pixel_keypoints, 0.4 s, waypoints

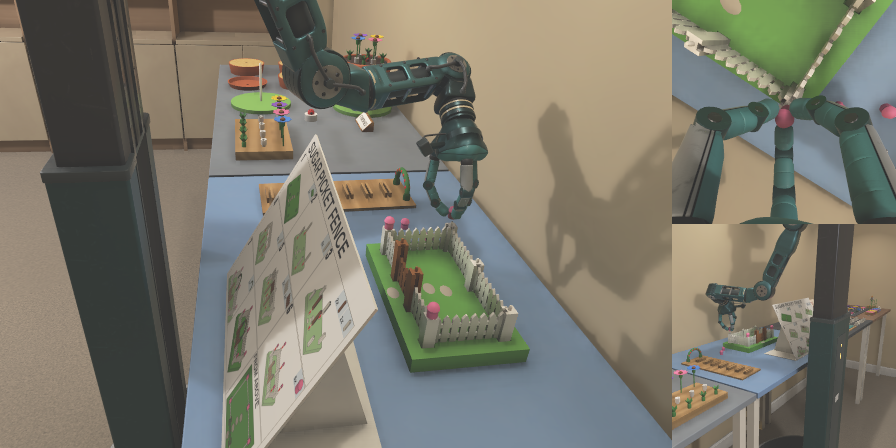R 213 -27 939, -1 96 29, -17 -28 94, 14, tips 0 -14 152, 13 8 152, -15 8 152. Base. Camera 559, 5 -86 -51

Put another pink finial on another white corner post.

R620381506618482509614479495t500504498i495497498m505498498
